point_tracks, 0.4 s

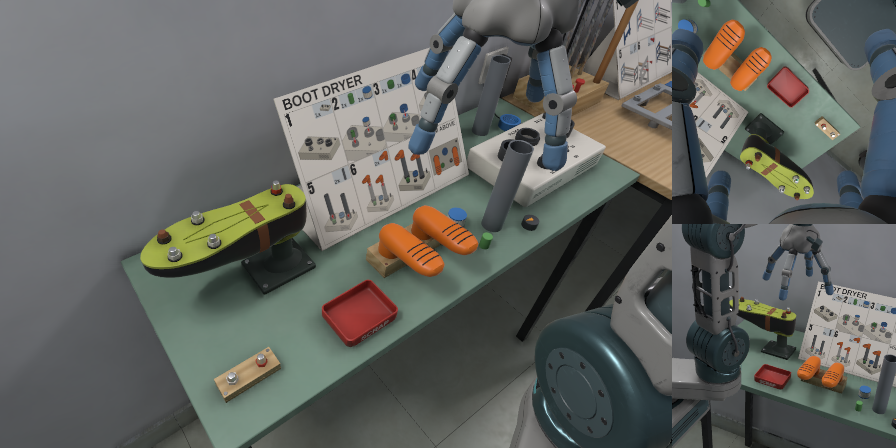R 162 -123 500, -2 70 71, -82 40 -42, 160, tips 0 -93 158, 93 0 158, 0 93 158, -93 0 158. Base. Camera 677, 2 -70 -71
0: (515.5, -4.2, 0.415)
1: (534.3, 88.9, 0.538)
2: (422.2, 137.4, 0.462)
3: (0.000, -0.093, 0.158)
4: (0.093, 0.000, 0.158)
5: (0.000, 0.093, 0.158)
6: (-0.093, 0.000, 0.158)
base: (0.000, 0.000, 0.000)

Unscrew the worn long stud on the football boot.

0: (518.5, -4.7, 0.414)
1: (536.5, 88.6, 0.537)
2: (424.4, 137.1, 0.461)
base: (0.009, 0.000, 0.016)
